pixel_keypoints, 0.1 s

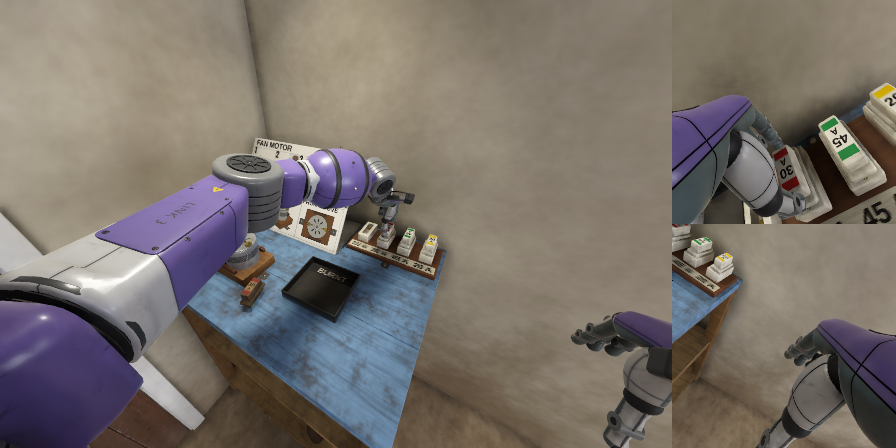R 312 186 265, 0 82 57, 52 -48 70, 96, tips 15 -12 123, 21 106 124, 4 106 125, -13 107 122. L 159 9 686, 2 83 55, -50 49 -72, 33, tips 15 -14 124, 15 -78 125, 6 -45 63, -10 -43 56. Base. Head 31 35. Camera 1287, 0 -82 -57

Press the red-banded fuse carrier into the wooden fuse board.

R849646500 L555449498548507504552497494t500500500i500500500m500500500r500501501 B500500500
